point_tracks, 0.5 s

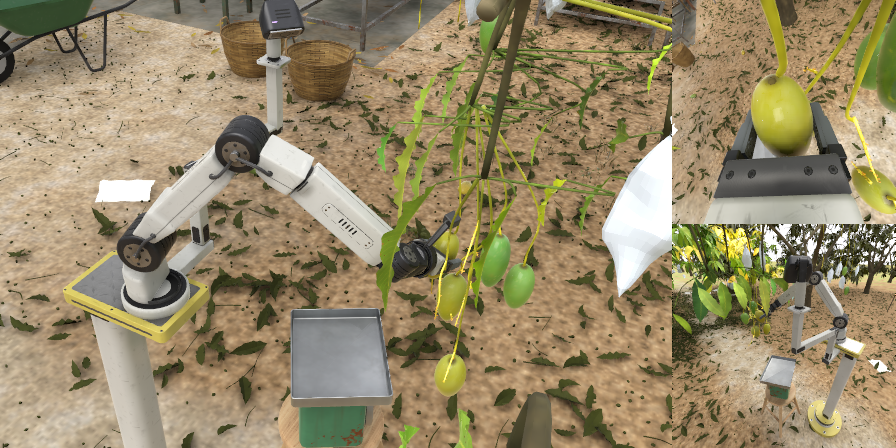R 217 60 1325, 56 -5 83, 71 55 -44, 57. Camera 1618, 3 -81 -59
0: (415.0, 258.1, 1.226)
1: (427.2, 241.8, 1.342)
2: (456.9, 263.7, 1.308)

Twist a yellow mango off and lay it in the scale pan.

0: (413.0, 256.4, 1.220)
1: (424.6, 241.8, 1.337)
2: (449.8, 265.7, 1.309)
